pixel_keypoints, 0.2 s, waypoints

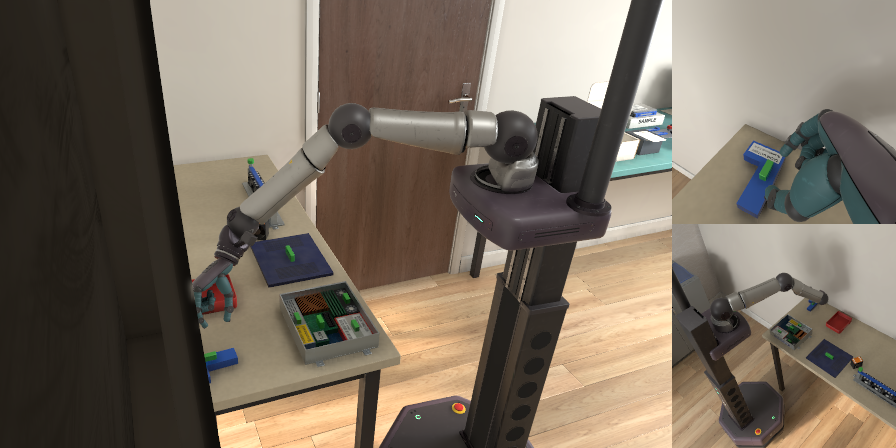R -275 218 1286, 18 98 3, -86 18 -47, 23, tips 15 21 124, 15 73 125, 6 43 74, -10 40 66, -21 39 59. Base. Camera 1801, 3 -86 -50

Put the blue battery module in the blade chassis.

R359578510377652502362657507t500500500i500500500m500500500r500500500l500500499 B500500500
